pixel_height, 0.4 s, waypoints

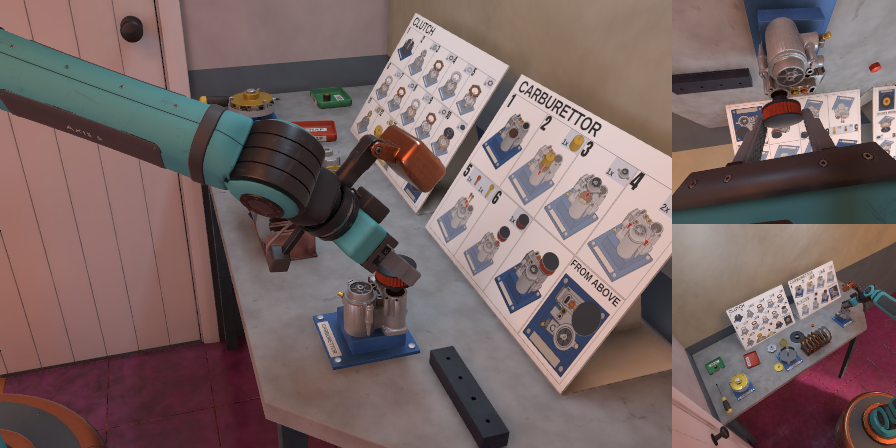R 74 450 681, 61 73 31, -46 0 89, 50. Camera 581, 0 50 87, 100 0 0

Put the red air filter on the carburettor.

R395266125500500500489
